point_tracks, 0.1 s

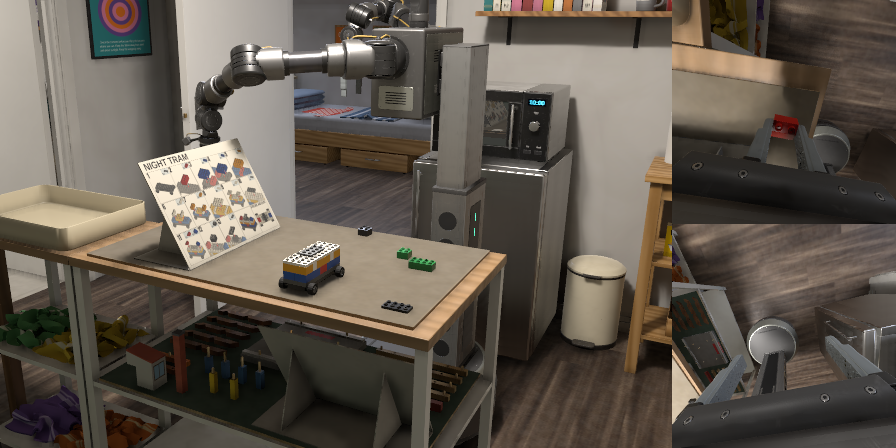R 59 -504 2625, 0 96 29, 48 -25 84, 110. L -408 -134 2246, -1 96 29, 55 -24 80, 31. Base. Camera 637, 0 -96 -29
0: (350.7, 58.9, 2.590)
1: (342.4, 92.7, 2.570)
2: (358.1, 89.5, 2.679)
10: (208.7, 145.7, 2.211)
11: (215.5, 180.6, 2.267)
12: (204.8, 183.5, 2.226)
base: (0.000, 0.000, 0.000)

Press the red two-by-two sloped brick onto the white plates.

0: (350.8, 58.8, 2.590)
1: (342.4, 92.7, 2.570)
2: (358.2, 89.5, 2.679)
10: (211.1, 128.8, 2.200)
11: (215.5, 164.4, 2.253)
12: (210.2, 166.9, 2.216)
